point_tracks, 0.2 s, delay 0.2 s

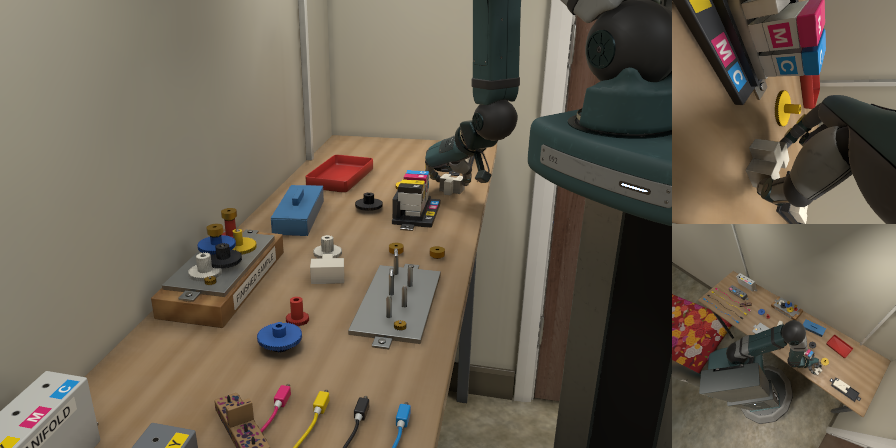R 241 -94 1383, 31 47 83, -89 -16 43, 27, tips 15 18 124, 15 74 125, 6 45 63. Base. Camera 499, -3 -92 -40
0: (439.3, 145.9, 1.284)
1: (460.7, 179.5, 1.373)
2: (439.1, 176.7, 1.393)
3: (0.015, 0.018, 0.124)
4: (0.015, 0.074, 0.125)
5: (0.006, 0.045, 0.063)
base: (0.000, 0.000, 0.000)

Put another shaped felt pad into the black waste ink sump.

0: (440.1, 131.1, 1.275)
1: (457.9, 163.8, 1.370)
2: (442.8, 162.0, 1.383)
3: (0.015, 0.024, 0.123)
4: (0.016, 0.068, 0.125)
